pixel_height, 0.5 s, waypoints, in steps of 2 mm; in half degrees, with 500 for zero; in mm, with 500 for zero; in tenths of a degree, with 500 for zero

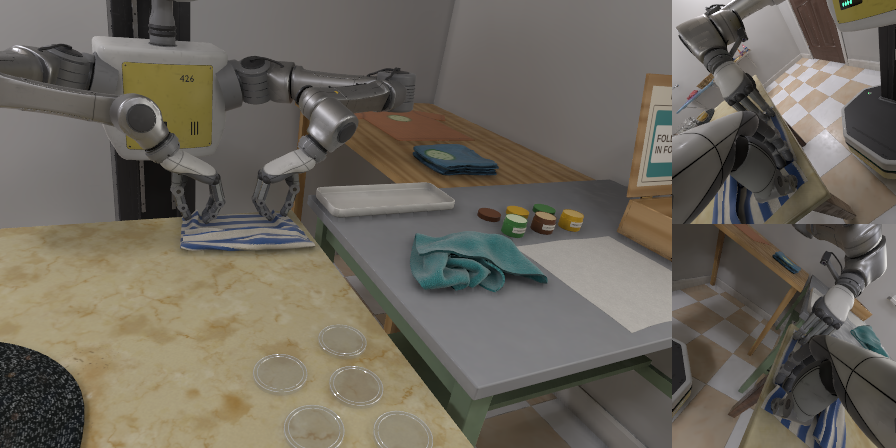R -231 469 946, 0 100 0, 94 0 34, 20, tips 15 32 134, 25 69 135, 7 67 135, -11 65 131. L -76 469 1002, 0 100 0, 94 0 34, 20, tips 15 -30 134, 25 -67 135, 7 -66 135, -11 -66 131. Base. Camera 1245, 6 44 90, 99 -13 0

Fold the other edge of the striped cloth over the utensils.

R200213387500500500485t502507500i500492500m500491499r500490500 L270211386500500500485t501494500i500510500m500510500r500510500 B500500500
